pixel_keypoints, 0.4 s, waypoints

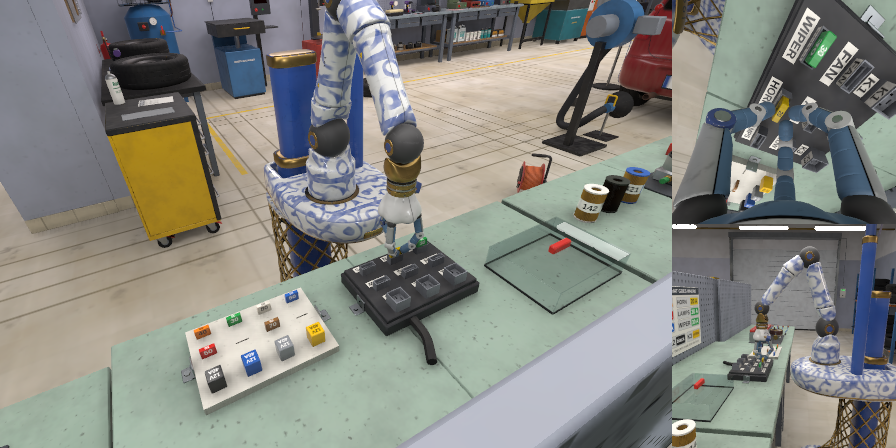R 140 54 838, 4 83 56, 47 48 -74, 16, tips 0 -20 145, 11 8 144, -10 9 145. Base. Camera 1450, -4 -83 -56

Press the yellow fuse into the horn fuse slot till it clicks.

R568471482558530489570547476t500498501i508502502m490503501 B500500500
